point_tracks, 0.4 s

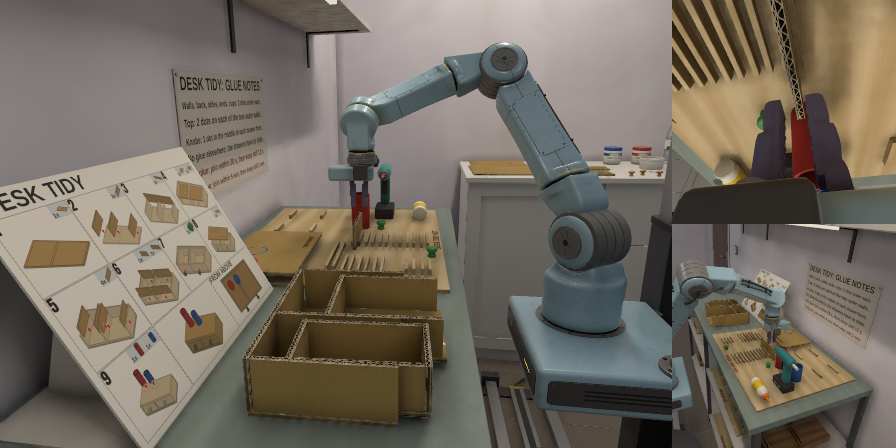R 63 -54 1138, 3 96 26, -99 -1 16, 15. Base. Camera 1205, -3 -96 -26
0: (360.5, 150.2, 1.107)
1: (368.6, 200.5, 1.136)
2: (354.0, 200.5, 1.141)
base: (0.000, 0.000, 0.000)

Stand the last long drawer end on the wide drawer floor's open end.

0: (360.6, 159.9, 1.112)
1: (368.6, 209.7, 1.141)
2: (354.1, 209.6, 1.147)
